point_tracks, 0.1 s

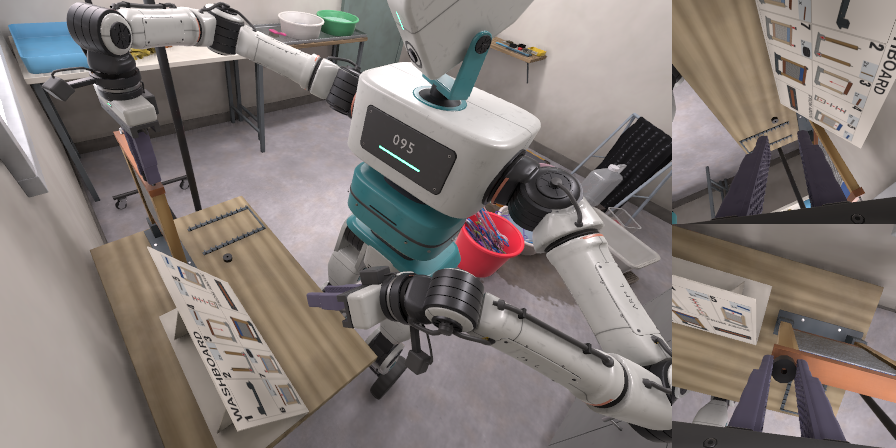R -381 -104 650, -14 70 70, -71 -56 42, 25. L -24 131 580, -65 15 75, -73 15 -66, 32. Base. Camera 832, 13 -70 -71
0: (129.7, 117.1, 0.565)
1: (153.4, 177.4, 0.640)
2: (143.2, 166.5, 0.659)
10: (369.6, 296.5, 0.490)
11: (310.6, 299.5, 0.563)
12: (332.3, 290.9, 0.597)
base: (0.000, 0.000, 0.000)

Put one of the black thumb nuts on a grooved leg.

0: (130.6, 119.6, 0.569)
1: (151.2, 176.3, 0.649)
2: (146.6, 171.4, 0.657)
10: (369.7, 296.6, 0.490)
11: (310.7, 299.6, 0.563)
12: (332.4, 290.9, 0.597)
